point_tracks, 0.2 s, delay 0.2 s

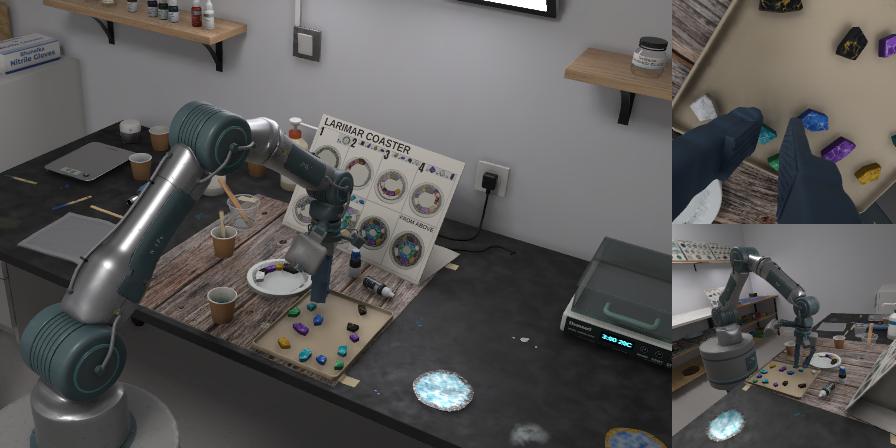R -37 154 1749, -10 95 31, -15 29 -95, 19. Base. Camera 1034, 5 -87 -49
0: (323.0, 242.4, 1.712)
1: (319.3, 291.6, 1.767)
2: (316.2, 298.4, 1.730)
base: (0.000, 0.000, 0.000)

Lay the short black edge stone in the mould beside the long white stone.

0: (355.0, 257.6, 1.687)
1: (347.2, 310.1, 1.729)
2: (341.0, 314.2, 1.693)
